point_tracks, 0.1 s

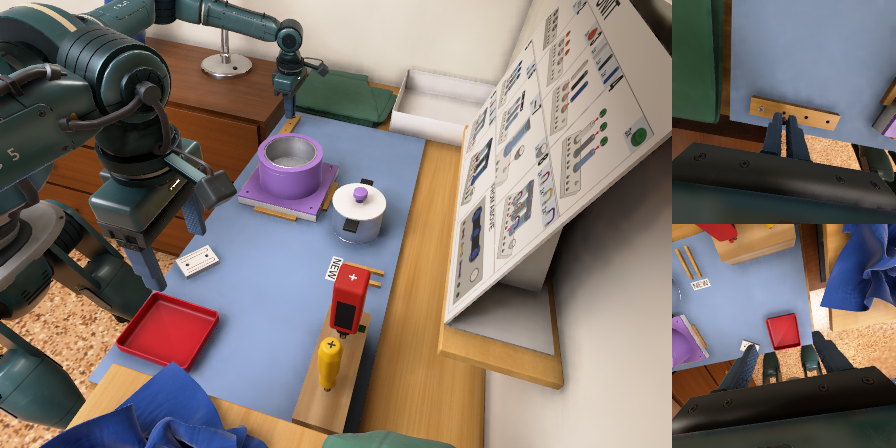R -182 31 462, -6 69 72, -28 68 -68, 76. L -127 -309 1124, -8 69 72, -28 67 -68, 8. Base. Camera 654, 7 -70 -71
0: (146.9, 166.4, 0.376)
1: (197.0, 221.6, 0.495)
2: (150.8, 282.7, 0.429)
10: (289.2, 70.0, 1.038)
11: (287.5, 114.1, 1.115)
12: (291.1, 109.3, 1.134)
base: (0.000, 0.000, 0.000)

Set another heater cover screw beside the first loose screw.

0: (146.6, 166.1, 0.376)
1: (196.8, 221.4, 0.495)
2: (150.6, 282.5, 0.429)
10: (289.1, 71.0, 1.039)
11: (287.9, 114.3, 1.119)
12: (290.5, 110.8, 1.132)
